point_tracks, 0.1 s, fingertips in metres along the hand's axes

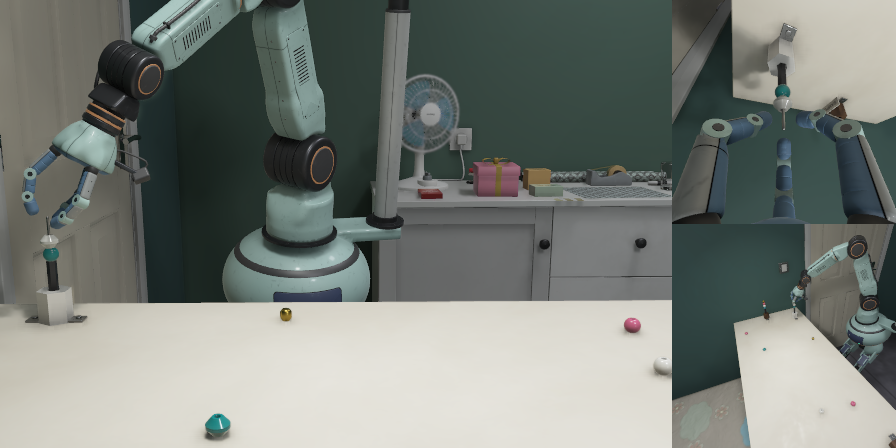R -433 -15 1042, -48 88 -4, -10 -10 -99, 33, tips 0 -24 146, 21 12 146, -21 12 146. Base. Camera 349, -1 -98 -19
0: (88.6, 144.0, 1.046)
1: (58.7, 215.0, 1.068)
2: (40.8, 211.1, 1.016)
3 thumb: (0.000, -0.024, 0.146)
4 index: (0.021, 0.012, 0.146)
5 middle: (-0.021, 0.012, 0.146)
base: (0.000, 0.000, 0.000)

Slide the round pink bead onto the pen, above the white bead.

0: (101.3, 125.2, 1.046)
1: (67.4, 196.1, 1.061)
2: (51.2, 189.5, 1.009)
5 middle: (-0.022, 0.012, 0.146)
